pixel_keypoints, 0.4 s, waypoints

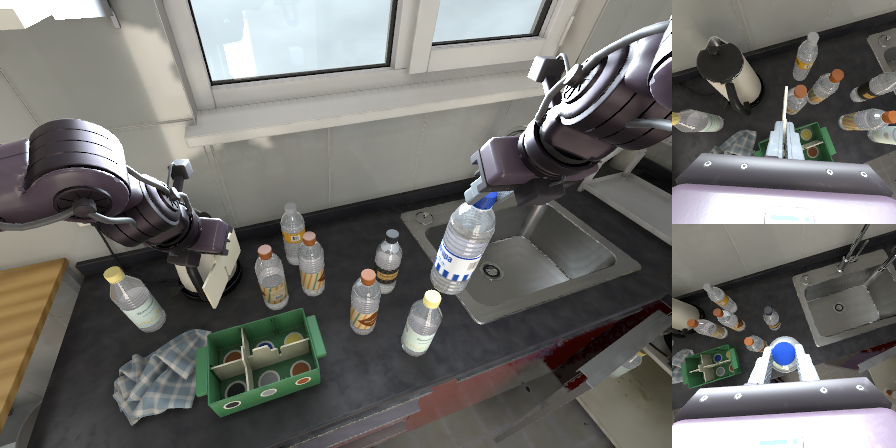R 216 -42 432, -5 27 96, 100 -7 7, 31. L -217 45 545, 5 29 96, 100 7 -7, 3. Base. Head 0 44. Camera 1528, 0 -72 -69

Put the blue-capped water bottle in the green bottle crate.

R709392493642455497656454493 L345509498385536499375535498 B487533573 E500500
